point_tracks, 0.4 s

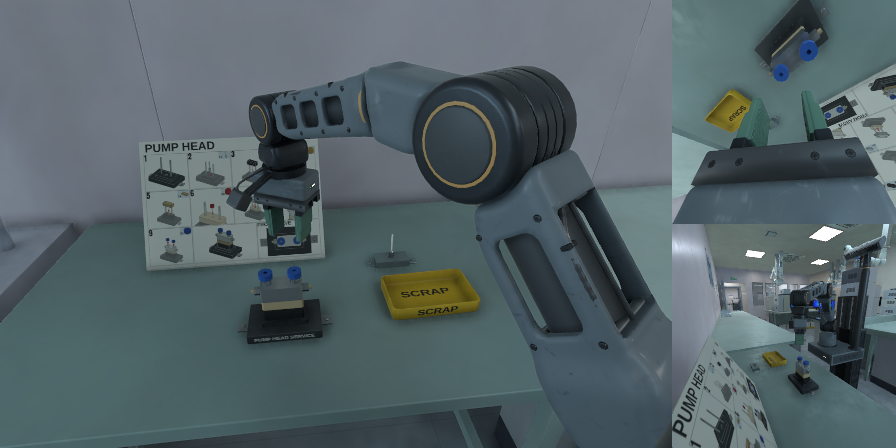R -79 6 662, 2 87 50, -92 -19 36, 42. Base. Camera 544, -2 -87 -49
0: (283.0, 160.2, 0.602)
1: (304.9, 230.1, 0.651)
2: (273.2, 223.2, 0.673)
base: (0.000, 0.000, 0.000)

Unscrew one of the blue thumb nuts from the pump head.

0: (285.2, 175.9, 0.613)
1: (294.6, 248.8, 0.648)
2: (286.5, 231.8, 0.696)
